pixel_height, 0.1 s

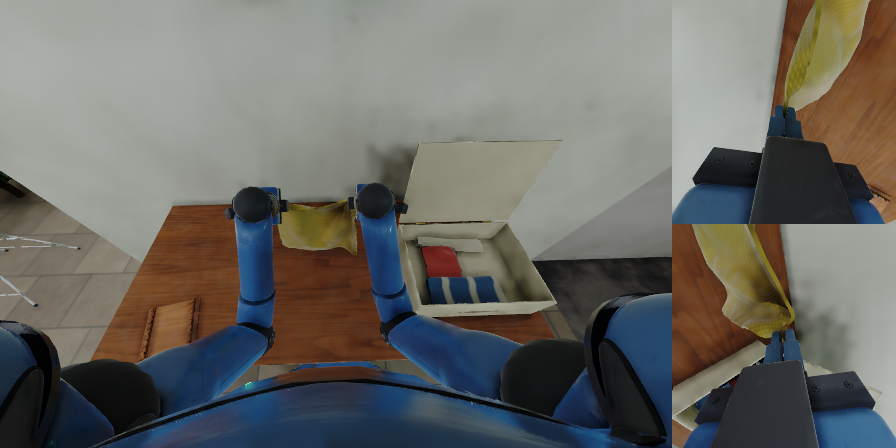R 75 514 457, -2 77 64, -3 -64 76, 7. L -174 517 448, -2 77 64, 3 64 -77, 5. Base. Camera 873, 0 80 60, 100 0 0

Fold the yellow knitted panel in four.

R360203360500500500501 L278206357500500500495 B500500500
